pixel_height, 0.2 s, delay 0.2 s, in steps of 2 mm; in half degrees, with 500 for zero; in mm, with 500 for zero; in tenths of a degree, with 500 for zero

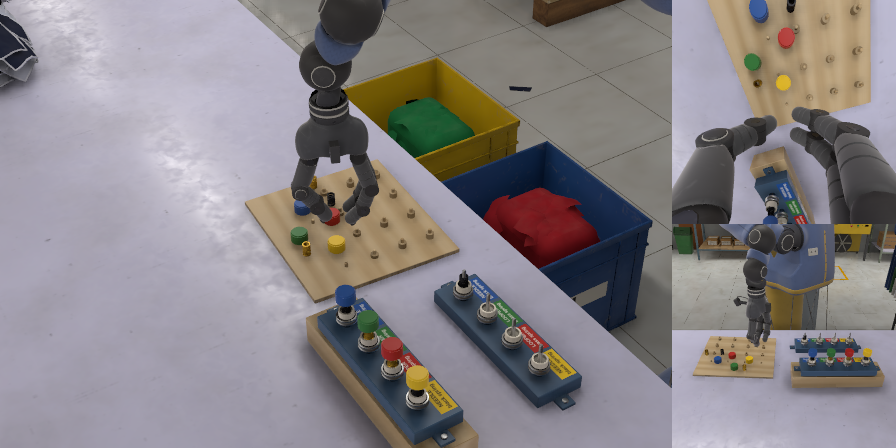R -45 1096 1416, 3 100 -1, 99 -2 12, 18, tips 0 -21 176, 15 19 178, -15 19 178. Base. Camera 2124, -3 62 78, 100 4 0

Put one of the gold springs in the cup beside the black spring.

R301215495501508502500t500500500i500500500m500500500 B500500500
